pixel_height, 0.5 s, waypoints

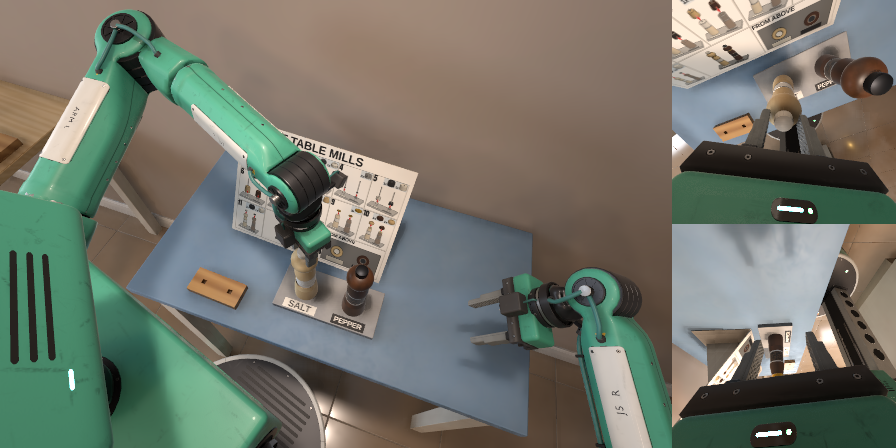R 292 624 192, -50 86 7, -15 0 -99, 60. L -38 596 317, 0 100 -2, 60 -1 -80, 39. Base. Camera 806, 4 84 54, 100 -4 0

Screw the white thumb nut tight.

R477320182500500500500 L303251210500385502500 B500500500
